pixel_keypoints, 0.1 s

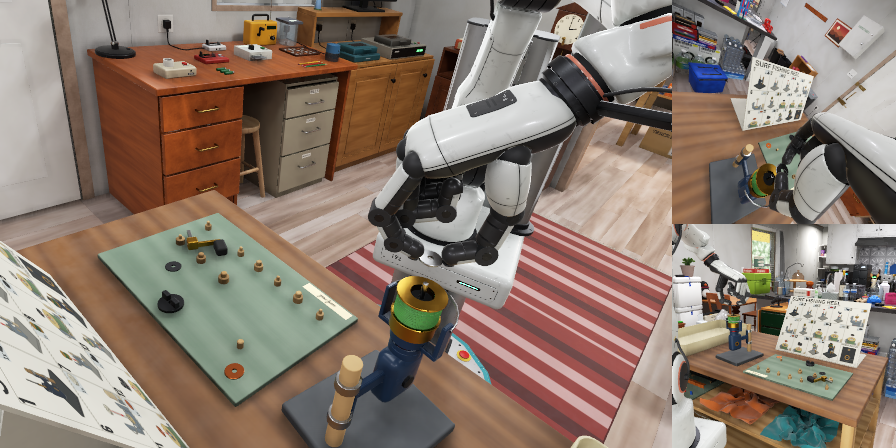R 96 37 483, -16 83 53, -98 -18 0, 7, tips 25 45 155, 25 84 157, 9 64 89, -15 61 80, -31 59 73. Base. Camera 520, 15 -83 -53

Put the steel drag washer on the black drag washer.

R628396496604555496585550496t501507497i501494496m500500501r500500500l501500500
